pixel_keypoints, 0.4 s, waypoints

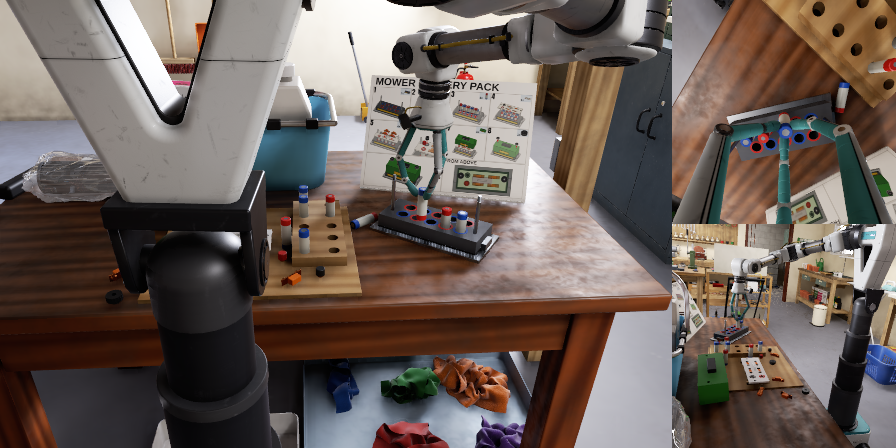R 185 -66 1128, -1 88 47, -22 -46 86, 15, tips 0 -12 199, 13 9 199, -11 7 199. Base. Camera 596, 0 -88 -47

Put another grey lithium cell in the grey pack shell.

R603373513599457515595449510t500517494i475485489m526486488 B500500500
